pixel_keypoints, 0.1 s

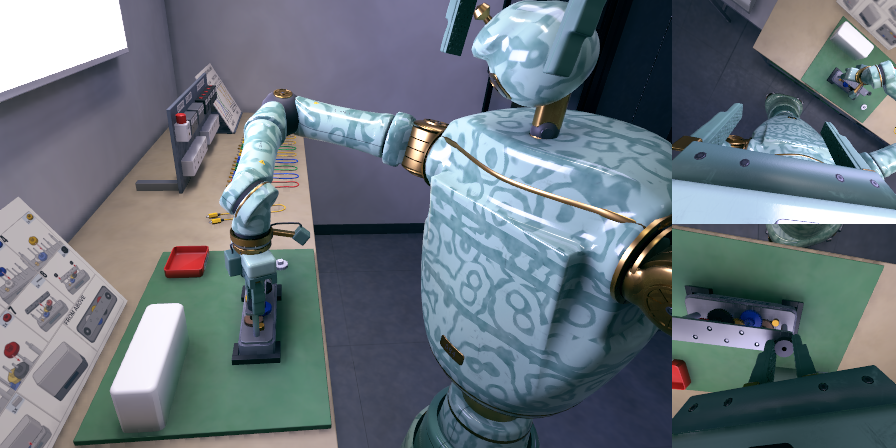R -146 141 765, -5 88 48, 45 45 -77, 23. L 140 -149 357, -19 89 40, -44 -45 78, 110. Base. Camera 631, 4 -88 -48

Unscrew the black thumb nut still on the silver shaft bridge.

R416532496413610485426621507 L721078497613225498730255497
